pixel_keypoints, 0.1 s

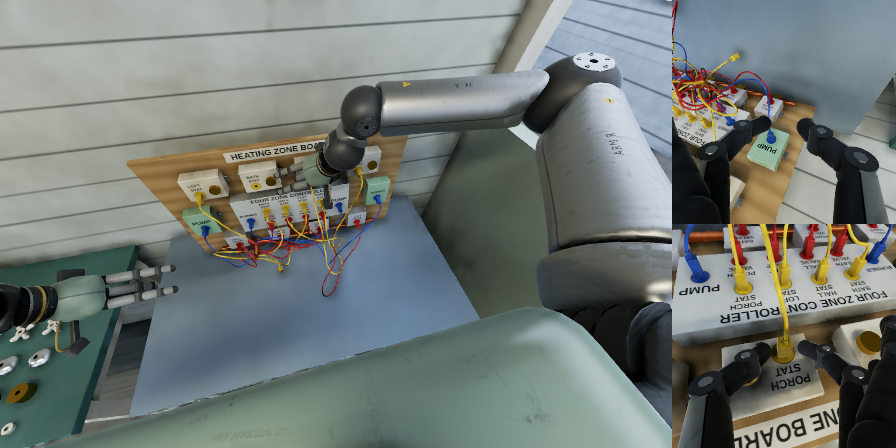R -70 -122 633, -36 7 93, -91 17 -37, 25, tips 0 -22 144, 23 91 138, 0 21 146, -23 91 138. L -445 150 514, 27 13 95, -93 30 22, 25, tips 0 22 145, 23 -103 129, 0 -20 147, -23 -103 129. Base. Camera 775, 0 -60 -80

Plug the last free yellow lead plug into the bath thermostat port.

R488415500483433503466435498t500499501i500511492m500500500r500510492 L234611500299600502315592499t500500500i500500500m500499500r500500500 B500500500
